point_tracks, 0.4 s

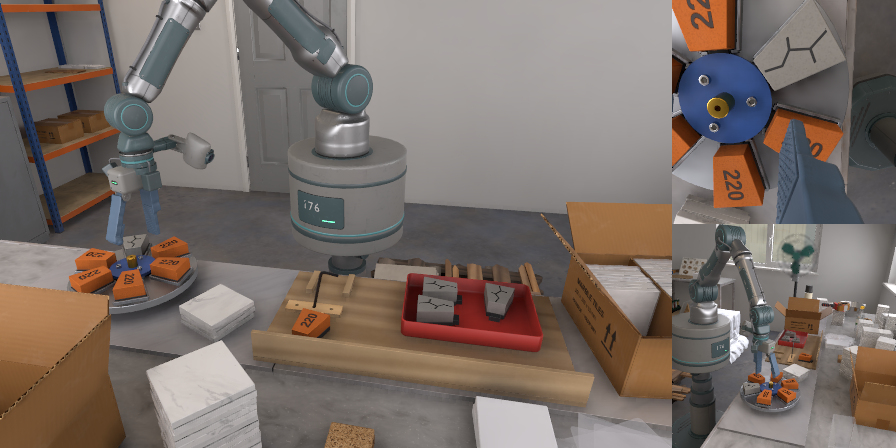R -404 11 1023, 2 91 41, 54 -35 77, 77. Base. Camera 1353, -1 -91 -42
0: (139.7, 175.5, 0.974)
1: (130.7, 236.3, 0.986)
2: (167.9, 220.2, 1.060)
base: (0.000, 0.000, 0.000)

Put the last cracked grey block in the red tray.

0: (124.0, 169.5, 1.015)
1: (129.8, 228.9, 1.022)
2: (138.6, 211.6, 1.108)
